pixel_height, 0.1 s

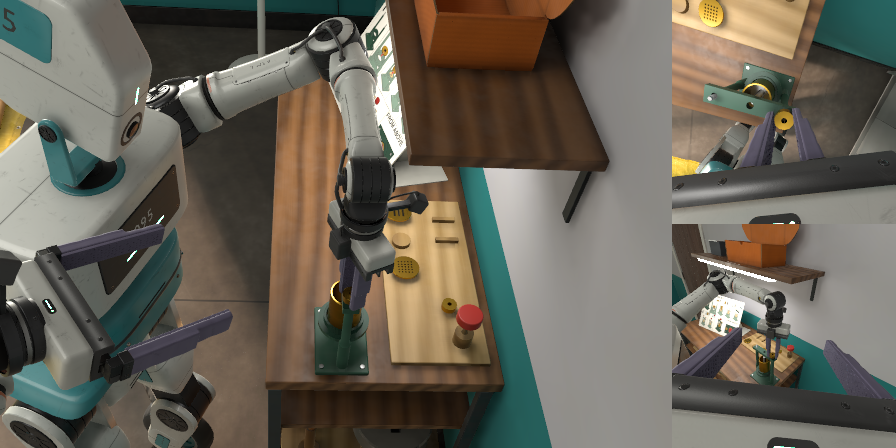R -122 619 487, 74 27 62, 63 7 -78, 128. L 91 929 713, 0 100 1, 44 1 -90, 27. Base. Camera 1154, 5 73 68, 100 -7 0

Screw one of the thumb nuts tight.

R183277535 L351293224499554500473 B500500500
